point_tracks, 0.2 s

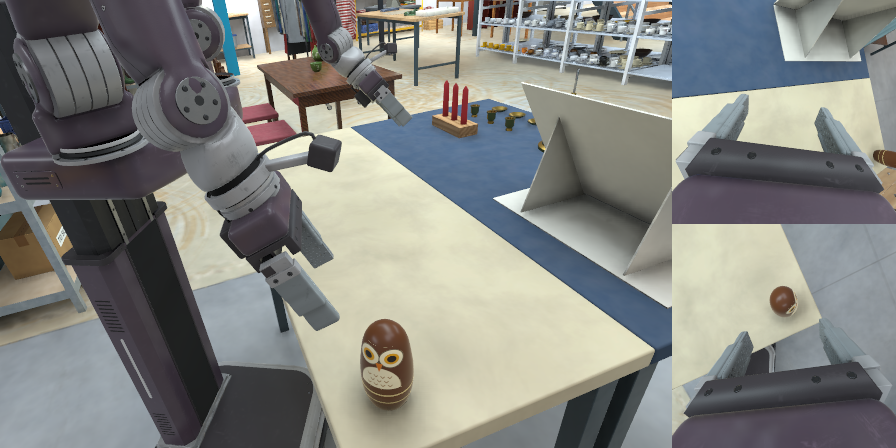R -17 64 453, 51 72 47, 6 51 -86, 94. L 154 -244 954, 70 71 12, -7 23 -97, 94. Base. Camera 487, -10 -86 -51
0: (253.8, 199.6, 0.397)
1: (317.7, 251.8, 0.502)
2: (320.9, 318.0, 0.404)
10: (365.6, 78.9, 0.940)
11: (403.6, 117.3, 0.899)
12: (399.3, 117.9, 1.010)
base: (0.000, 0.000, 0.000)

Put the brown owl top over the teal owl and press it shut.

done
